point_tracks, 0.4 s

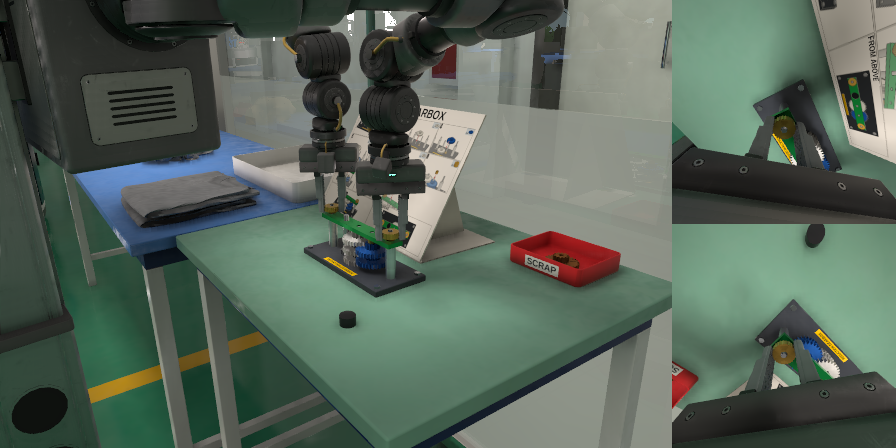R 93 14 915, 4 94 33, -100 4 2, 28. L -8 -37 1068, 4 94 33, 99 1 -15, 28. Base. Camera 1220, -5 -94 -33
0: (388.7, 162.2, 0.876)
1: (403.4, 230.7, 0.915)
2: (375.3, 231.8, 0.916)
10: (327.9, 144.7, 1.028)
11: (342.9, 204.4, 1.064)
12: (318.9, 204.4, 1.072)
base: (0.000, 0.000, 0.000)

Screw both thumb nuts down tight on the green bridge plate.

0: (389.0, 162.4, 0.876)
1: (406.4, 234.1, 0.900)
2: (373.0, 228.7, 0.931)
10: (327.5, 144.9, 1.028)
11: (343.0, 207.1, 1.049)
12: (318.3, 202.2, 1.087)
